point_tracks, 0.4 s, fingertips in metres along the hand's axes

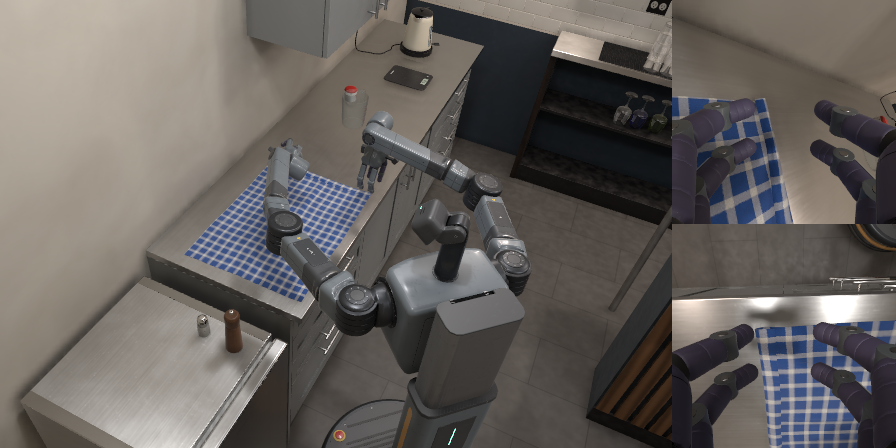R 133 -161 2275, -9 71 69, -44 60 -67, 55, tips 22 -37 175, 22 37 176, -22 37 176, -22 -37 176. L -215 -273 2365, -27 -27 92, 59 -80 -6, 56, tips 22 38 176, 22 -37 176, -22 -38 176, -22 38 176. Camera 2449, 7 -72 -69
0: (373.9, 156.2, 2.191)
1: (373.6, 175.7, 2.300)
2: (365.8, 186.5, 2.249)
3 thumb: (0.022, -0.037, 0.175)
4 index: (0.022, 0.037, 0.176)
5 middle: (-0.022, 0.037, 0.176)
6 ring: (-0.022, -0.037, 0.176)
10: (287.1, 159.8, 2.254)
11: (286.7, 147.0, 2.363)
12: (275.6, 162.3, 2.367)
13 thumb: (0.022, 0.038, 0.176)
14 index: (0.022, -0.037, 0.176)
15 middle: (-0.022, -0.038, 0.176)
16 ring: (-0.022, 0.038, 0.176)

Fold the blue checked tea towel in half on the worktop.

0: (362.7, 167.0, 2.143)
1: (363.1, 186.4, 2.251)
2: (355.0, 197.7, 2.201)
4 index: (0.022, 0.038, 0.176)
5 middle: (-0.022, 0.037, 0.175)
6 ring: (-0.022, -0.038, 0.175)
10: (276.7, 161.0, 2.206)
11: (273.4, 155.5, 2.324)
12: (262.0, 170.6, 2.308)
14 index: (0.022, -0.038, 0.176)
15 middle: (-0.022, -0.038, 0.175)
